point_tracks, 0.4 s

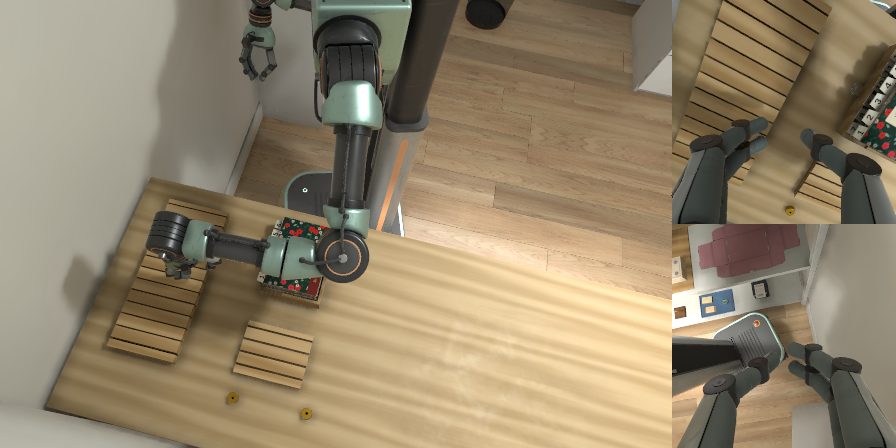R -222 -424 1471, -14 74 66, -93 -33 16, 8, tips 0 -13 146, 12 12 146, -12 12 147. L -313 99 1163, -4 34 94, 98 -16 10, 35, tips 0 27 146, 12 -26 147, -12 -26 147. Base. Camera 1245, 5 -42 -90
0: (258.7, 32.2, 1.391)
1: (261.2, 75.0, 1.468)
2: (252.4, 72.2, 1.473)
3: (0.000, -0.013, 0.146)
4: (0.012, 0.012, 0.146)
5: (-0.012, 0.012, 0.147)
10: (183.1, 251.8, 1.050)
11: (208.2, 265.1, 1.166)
12: (183.4, 269.3, 1.160)
13: (0.000, 0.027, 0.146)
14: (0.012, -0.026, 0.147)
15: (-0.012, -0.026, 0.147)
base: (0.000, 0.000, 0.000)

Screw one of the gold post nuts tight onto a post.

0: (258.7, 32.3, 1.391)
1: (261.3, 75.0, 1.468)
2: (252.4, 72.3, 1.473)
3: (0.000, -0.013, 0.145)
10: (189.9, 285.0, 1.044)
11: (217.9, 300.4, 1.153)
12: (193.0, 303.3, 1.152)
14: (0.012, -0.025, 0.147)
